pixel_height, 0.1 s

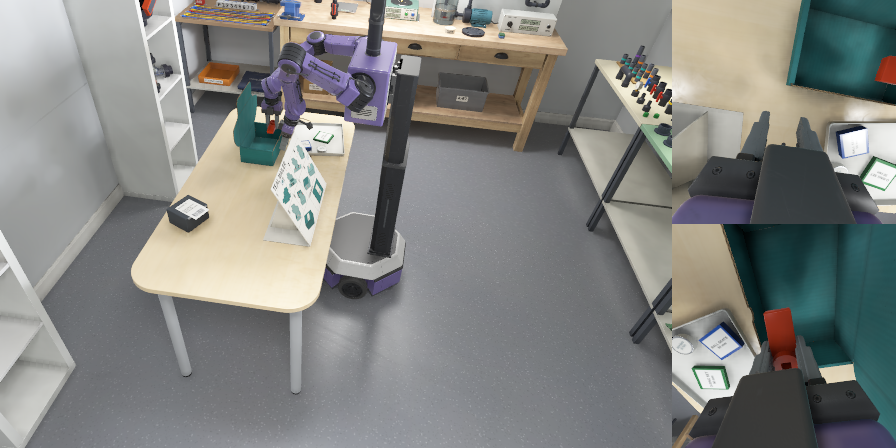R -246 1190 2063, 0 100 0, -99 0 14, 33. L -175 1183 1881, -25 97 4, 15 0 99, 40. Base. Camera 1315, 4 66 75, 100 -6 0

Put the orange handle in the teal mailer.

R272130091500501500493 L283144132 B500500500
